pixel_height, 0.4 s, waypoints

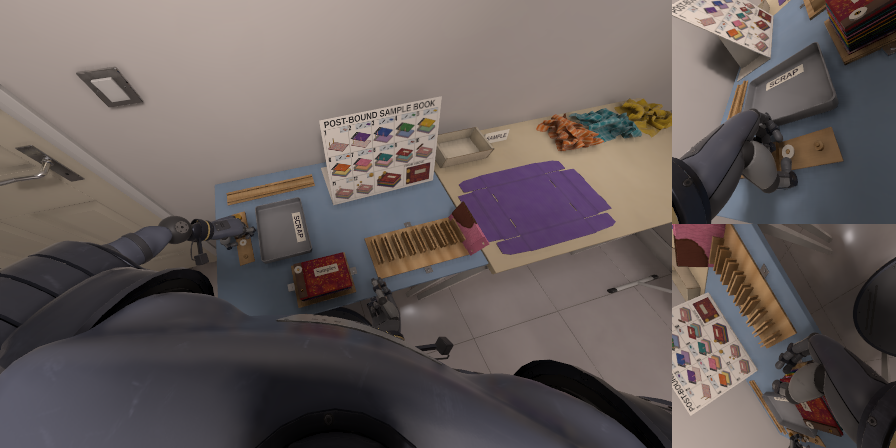R 109 610 130, -37 -3 93, 38 91 17, 16, tips 15 32 125, 24 62 125, 7 63 126, -9 40 66, -21 39 59. L -322 718 297, 0 100 0, -81 0 -58, 16, tips 17 -25 106, 17 -68 107, 6 -43 73, -10 -40 66, -21 -39 59. Base. Head 13 63. Camera 735, 0 89 45, 100 0 0

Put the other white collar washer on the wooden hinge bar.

R376283125500500500499t500500500i500500500m500500500r500500500l500500500 L243242008500500500501t500501500i500499501m500500501r500500501l500500501 B500500500
